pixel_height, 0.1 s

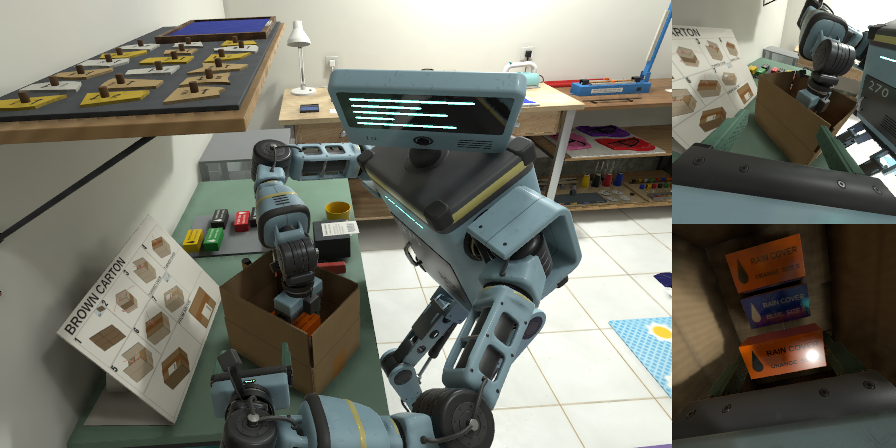R -108 723 740, -4 100 3, 59 0 81, 93. L -163 579 532, -14 24 96, 99 1 15, 95. Base. Camera 802, -2 51 86, 100 4 0

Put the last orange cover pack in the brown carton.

R301340039500500500496 L253354223 B500500500
